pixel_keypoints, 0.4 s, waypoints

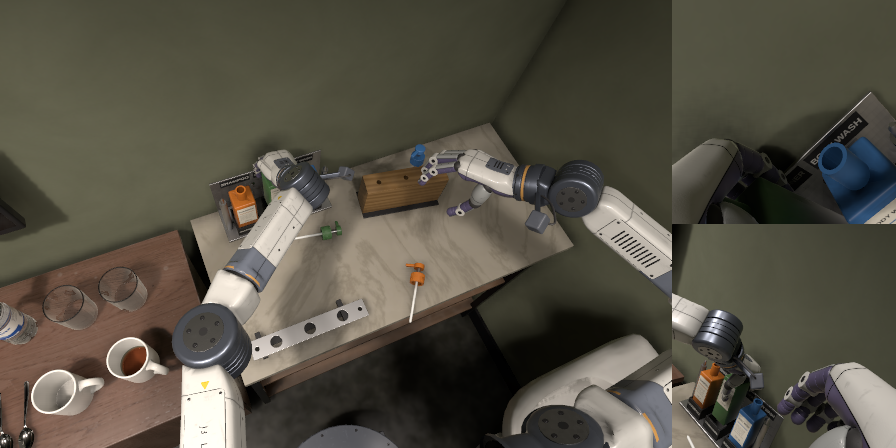R 188 -54 832, -54 36 76, -66 -74 -12, 62, tips 15 8 124, 21 85 125, 4 86 125, -13 86 122, -28 88 109. L -129 -96 1051, -25 36 90, 35 90 -26, 45, tips 13 -15 124, 21 -75 125, 4 -75 125, -13 -75 121, -28 -71 109. Camera 1055, 8 -43 -90

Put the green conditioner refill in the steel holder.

R654410500615479499588431500t500500500i500500500m500500500r500500500l500500500 L450416540446466538440438535t500470493i499515497m500508498r501503500l502500500
